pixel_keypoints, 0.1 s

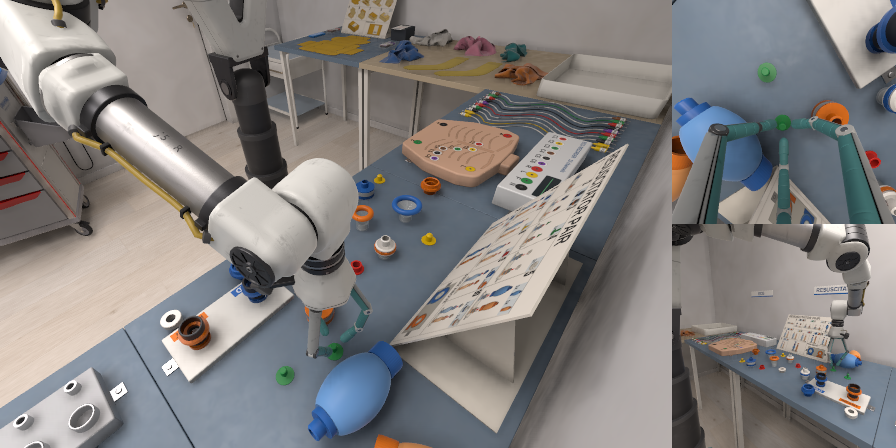R -6 193 533, 6 74 67, 35 -64 68, 26, tips 0 -19 200, 17 10 200, -17 9 199. Base. Camera 540, -6 -74 -67

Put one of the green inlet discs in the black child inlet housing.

R491615516492688523499663505t500506499i494497499m506497499
